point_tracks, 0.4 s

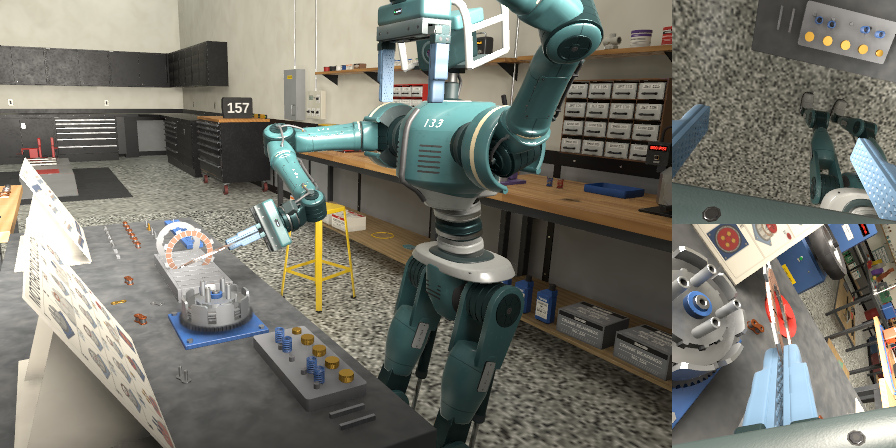R -229 43 1167, -84 41 -35, -41 -91 -8, 2. L 103 -184 745, -1 97 23, -46 -21 86, 110. Base. Camera 1355, 1 -97 -23
0: (278.9, 220.3, 1.209)
1: (233.2, 247.1, 1.168)
2: (228.9, 237.9, 1.166)
10: (412.1, 1.5, 0.717)
11: (383.4, 92.7, 0.801)
12: (437.1, 92.7, 0.689)
base: (0.000, 0.000, 0.000)

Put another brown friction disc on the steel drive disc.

0: (291.8, 241.2, 1.166)
1: (242.0, 263.9, 1.122)
2: (239.7, 255.2, 1.116)
10: (412.2, 1.3, 0.717)
11: (383.4, 92.5, 0.801)
12: (437.1, 92.5, 0.689)
